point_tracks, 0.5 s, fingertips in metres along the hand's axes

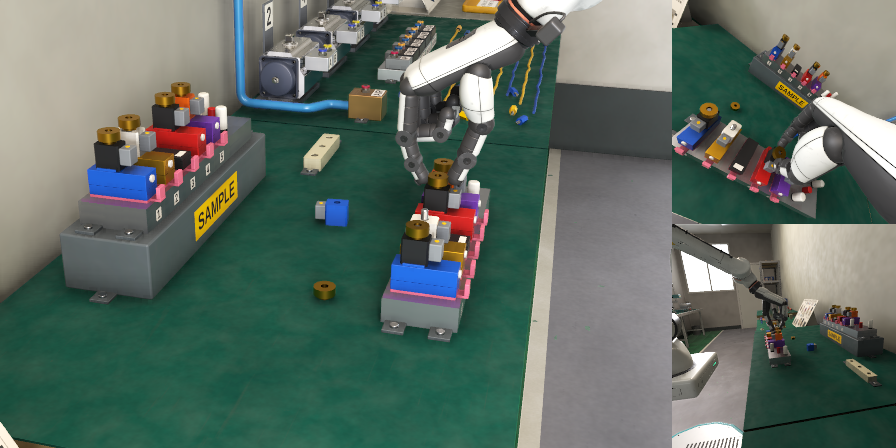R 130 -68 1114, -2 91 41, -97 -12 23, 8, tips 17 46 176, 25 87 178, 9 63 98, -14 59 88, -31 57 80. Base. Camera 517, 2 -91 -41
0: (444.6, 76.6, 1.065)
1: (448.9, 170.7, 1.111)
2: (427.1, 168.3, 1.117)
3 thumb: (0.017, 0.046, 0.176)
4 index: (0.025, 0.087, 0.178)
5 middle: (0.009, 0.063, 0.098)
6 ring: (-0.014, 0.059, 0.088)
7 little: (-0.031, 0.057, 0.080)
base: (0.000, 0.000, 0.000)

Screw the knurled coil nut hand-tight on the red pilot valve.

0: (444.8, 76.2, 1.065)
1: (451.9, 170.6, 1.110)
2: (424.7, 167.7, 1.118)
3 thumb: (0.018, 0.041, 0.176)
4 index: (0.024, 0.091, 0.178)
